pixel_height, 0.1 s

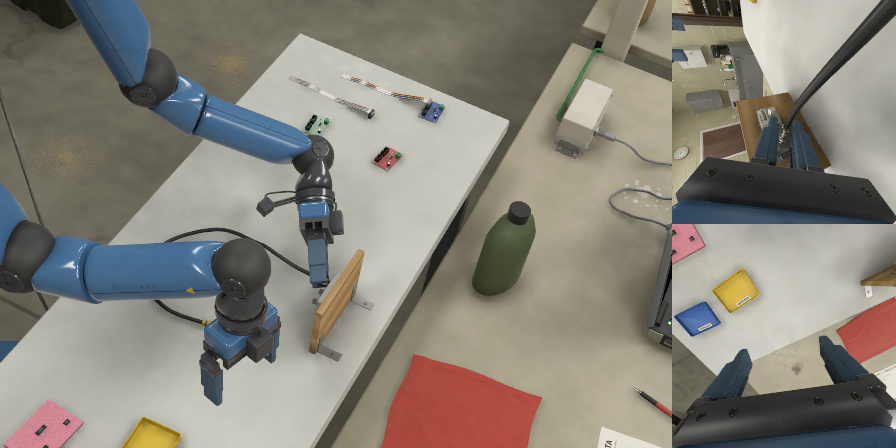R 28 1311 910, 6 100 -2, 68 -2 73, 94. L 153 1456 1215, 11 40 -91, 22 88 42, 20. Base. Camera 1517, 9 73 68, 99 -12 0

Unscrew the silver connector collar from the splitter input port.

R240371206 L318277060501500500506 B500500500
